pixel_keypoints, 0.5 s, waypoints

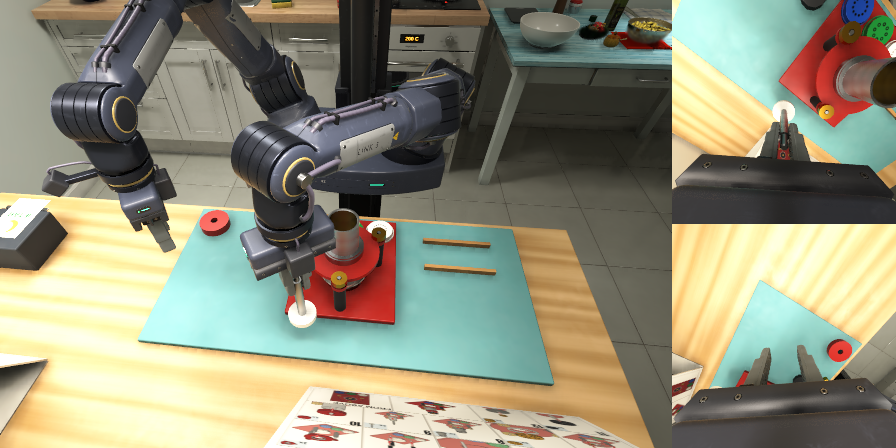R -284 18 611, 3 68 73, -48 -63 60, 37. L -58 87 547, 3 68 73, 89 -36 30, 13. Base. Camera 1495, -3 -68 -73

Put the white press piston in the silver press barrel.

R298432500 L469355399483464415471474417 B500500500
